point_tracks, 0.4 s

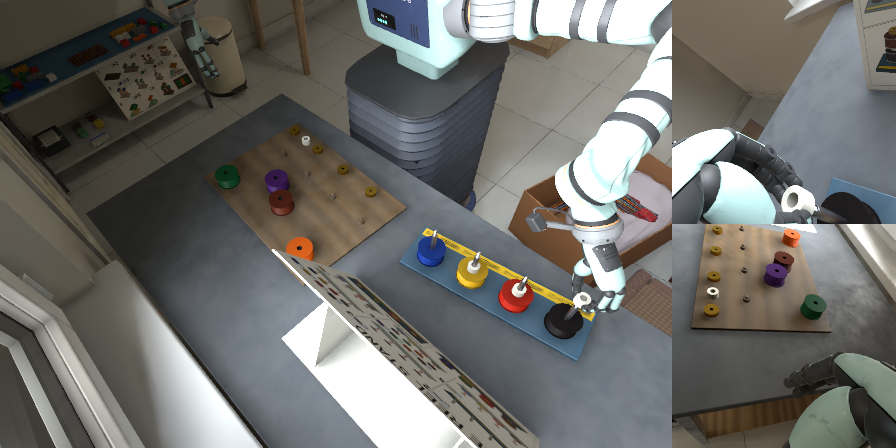R -319 -440 1111, 36 26 90, 5 95 -29, 81, tips 13 -10 103, 18 89 104, 3 90 105. L 400 119 676, 7 60 80, -39 -72 58, 14, tips 13 -26 104, 20 -53 105, 6 -52 104. Base. Camera 1500, -7 -60 -80
0: (183.2, 26.4, 1.003)
1: (215.1, 41.3, 1.125)
2: (213.7, 73.2, 1.096)
3: (0.013, -0.010, 0.103)
4: (0.018, 0.089, 0.104)
5: (0.003, 0.090, 0.105)
10: (618.1, 256.6, 0.581)
11: (575.5, 288.1, 0.686)
12: (591.0, 305.4, 0.666)
13: (0.013, -0.026, 0.104)
14: (0.020, -0.053, 0.105)
15: (0.006, -0.052, 0.104)
base: (0.000, 0.000, 0.000)

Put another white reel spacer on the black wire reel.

0: (183.1, 26.5, 1.003)
1: (215.0, 41.4, 1.125)
2: (213.6, 73.2, 1.096)
10: (612.9, 262.9, 0.593)
11: (574.9, 296.3, 0.695)
12: (583.8, 306.3, 0.683)
13: (0.015, -0.037, 0.101)
14: (0.019, -0.047, 0.103)
15: (0.005, -0.047, 0.103)
